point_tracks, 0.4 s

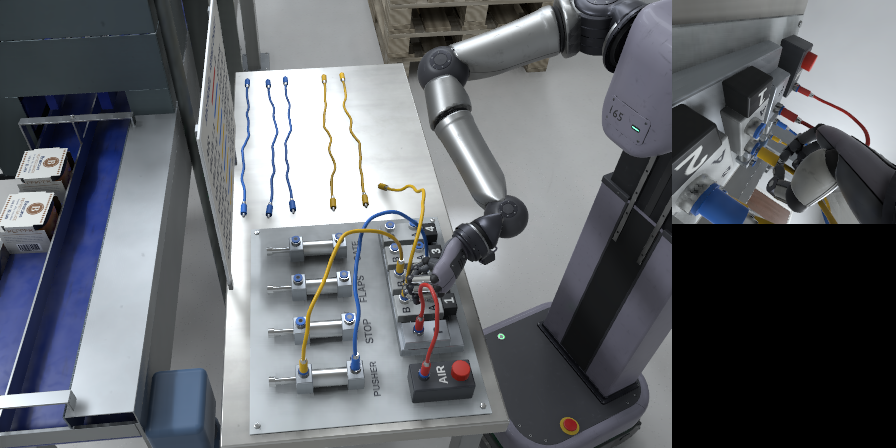R 106 98 1012, -90 19 40, -16 70 -70, 0, tips 14 29 90, 16 46 92, 6 36 57, -8 34 51. Base. Camera 893, -1 -69 -73
0: (472.6, 271.5, 0.964)
1: (400.7, 278.6, 1.018)
2: (399.6, 288.0, 1.005)
3: (0.014, 0.029, 0.090)
4: (0.016, 0.046, 0.092)
5: (0.006, 0.036, 0.057)
6: (-0.008, 0.034, 0.051)
base: (0.000, 0.000, 0.000)

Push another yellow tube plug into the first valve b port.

0: (471.5, 276.6, 0.974)
1: (400.4, 283.3, 1.030)
2: (399.3, 292.7, 1.016)
3: (0.015, 0.037, 0.087)
4: (0.017, 0.037, 0.087)
5: (0.006, 0.036, 0.053)
6: (-0.008, 0.035, 0.048)
